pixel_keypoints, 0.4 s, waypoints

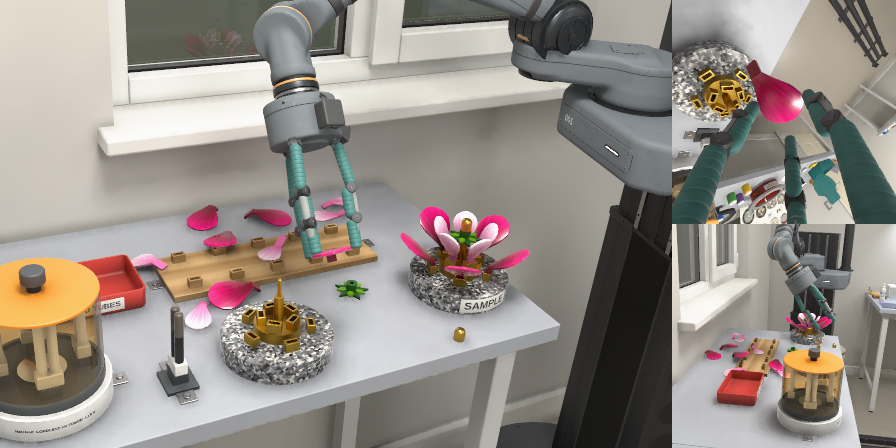R -13 27 1163, 19 98 -10, 97 -18 16, 64. Base. Camera 746, 7 -88 -47

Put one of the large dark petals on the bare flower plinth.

R454461468448598445497588464
